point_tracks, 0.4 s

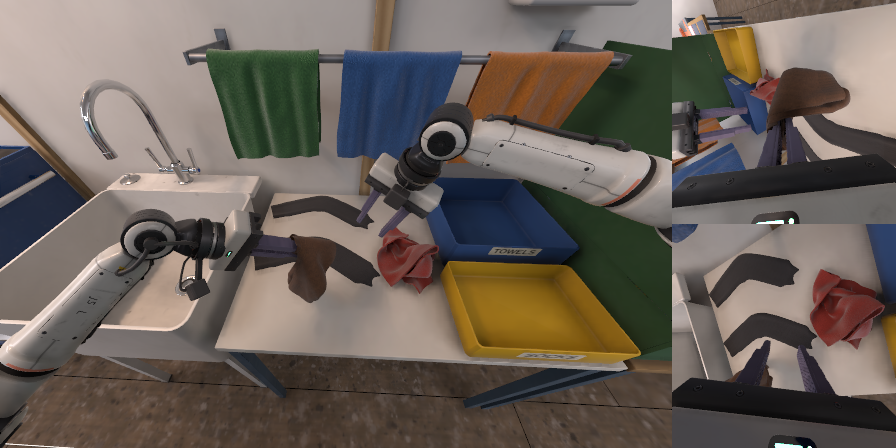R 86 0 528, -26 49 83, 83 56 -7, 50. L -80 57 496, 73 17 66, -62 58 53, 8. Base. Head 0 45. Camera 1360, 0 -71 -71
0: (396.6, 191.8, 0.428)
1: (359.3, 214.6, 0.530)
2: (384.3, 231.1, 0.525)
10: (245.1, 242.9, 0.417)
11: (295.7, 252.0, 0.504)
12: (302.5, 245.4, 0.489)
base: (0.000, 0.000, 0.000)
head: (0.000, 0.787)

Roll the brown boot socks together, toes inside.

10: (244.1, 241.4, 0.414)
11: (295.3, 250.7, 0.501)
12: (301.9, 244.3, 0.486)
head: (0.002, 0.787)
